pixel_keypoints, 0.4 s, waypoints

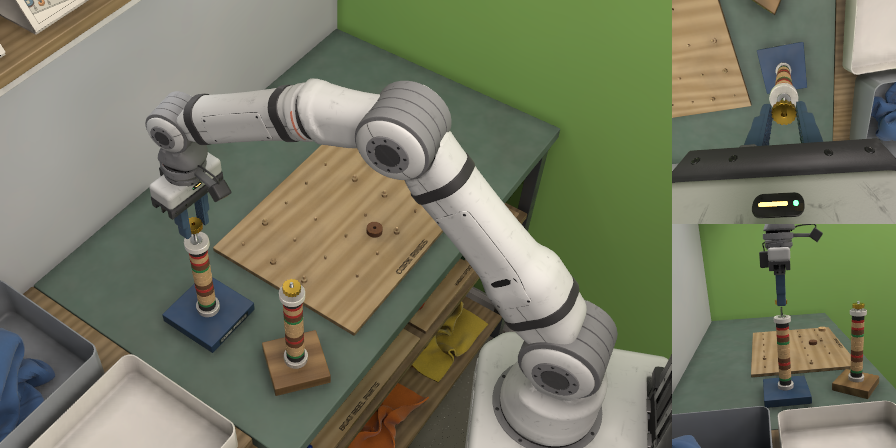R -232 -1 1471, -1 66 76, -64 57 -51, 29. Base. Camera 2175, 0 -65 -76

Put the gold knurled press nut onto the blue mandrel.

R349428506362498501353510510
